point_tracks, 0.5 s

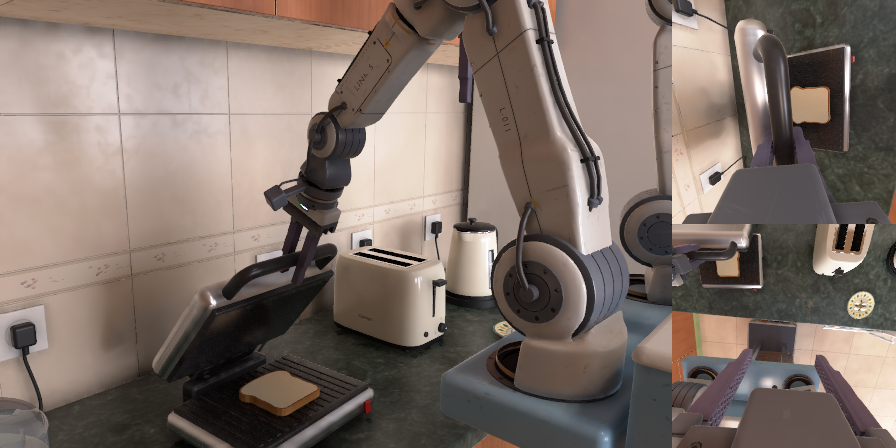R 236 -211 913, 0 98 20, 69 -14 71, 80. L -72 75 898, -30 82 49, 70 54 -47, 21. Camera 1439, 0 -98 -20
0: (482.7, 17.9, 0.889)
1: (462.7, 94.1, 0.877)
2: (493.7, 95.3, 0.948)
10: (311.1, 207.9, 0.839)
11: (299.2, 277.1, 0.888)
12: (282.3, 262.4, 0.907)

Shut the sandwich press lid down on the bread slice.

0: (482.7, 17.8, 0.889)
1: (462.6, 94.1, 0.877)
2: (493.7, 95.3, 0.948)
10: (343.6, 279.3, 0.823)
11: (339.3, 352.0, 0.856)
12: (329.5, 346.5, 0.868)
